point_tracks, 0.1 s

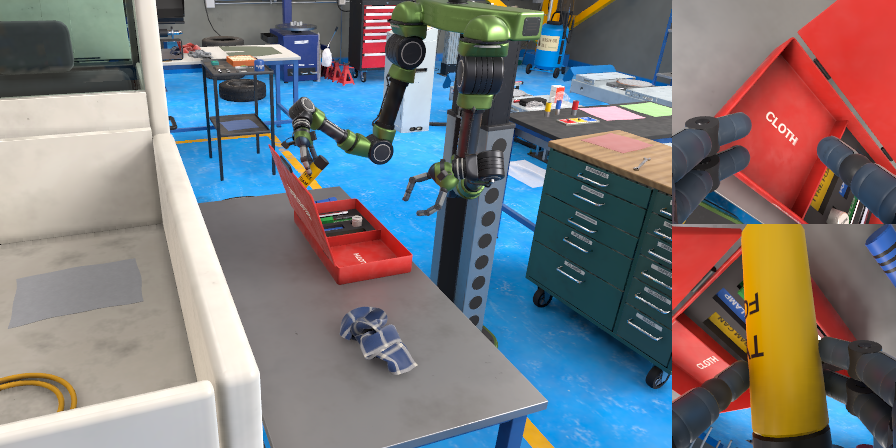R -85 -184 1995, 24 97 5, 25 -11 96, 37, tips 0 -27 144, 12 28 146, -12 27 146. L 225 -56 1636, -70 69 19, -66 -72 22, 41, tips 0 30 145, 12 -29 147, -12 -29 146. Base. Camera 1703, 2 -90 -44
0: (302.1, 136.8, 1.990)
1: (308.2, 170.4, 1.968)
2: (312.9, 170.1, 2.023)
3: (0.000, -0.027, 0.144)
4: (0.012, 0.028, 0.146)
5: (-0.012, 0.027, 0.146)
10: (444.3, 173.6, 1.614)
11: (406.3, 195.7, 1.643)
12: (421.0, 210.9, 1.630)
13: (0.000, 0.030, 0.145)
14: (0.012, -0.029, 0.147)
15: (-0.012, -0.029, 0.146)
base: (0.000, 0.000, 0.000)

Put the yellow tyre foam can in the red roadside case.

0: (317.6, 141.1, 1.962)
1: (320.3, 176.0, 1.951)
2: (321.8, 175.9, 1.993)
3: (0.000, -0.001, 0.134)
4: (0.012, 0.006, 0.139)
5: (-0.012, 0.005, 0.140)
10: (444.3, 173.7, 1.614)
11: (406.3, 195.7, 1.643)
12: (421.0, 211.0, 1.630)
14: (0.012, -0.028, 0.146)
